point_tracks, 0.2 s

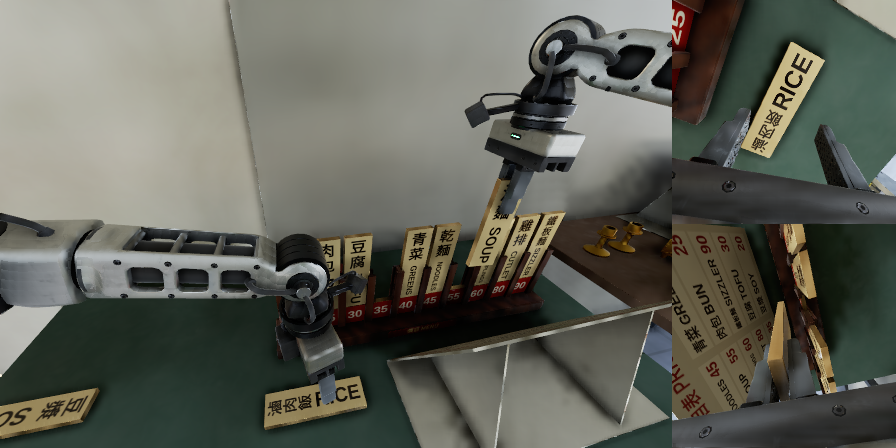R 273 -33 422, -3 86 51, -15 -51 85, 10. L -27 229 404, 7 86 50, 42 43 -80, 66. Base. Camera 498, 0 -86 -51
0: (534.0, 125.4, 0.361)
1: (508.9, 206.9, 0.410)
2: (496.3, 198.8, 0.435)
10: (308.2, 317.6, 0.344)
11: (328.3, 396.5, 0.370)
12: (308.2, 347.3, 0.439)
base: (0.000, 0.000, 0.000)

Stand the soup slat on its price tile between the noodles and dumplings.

0: (511.9, 126.4, 0.392)
1: (491.4, 200.8, 0.445)
2: (483.6, 195.9, 0.462)
10: (313.9, 339.8, 0.360)
11: (323.1, 415.3, 0.386)
12: (313.8, 360.9, 0.458)
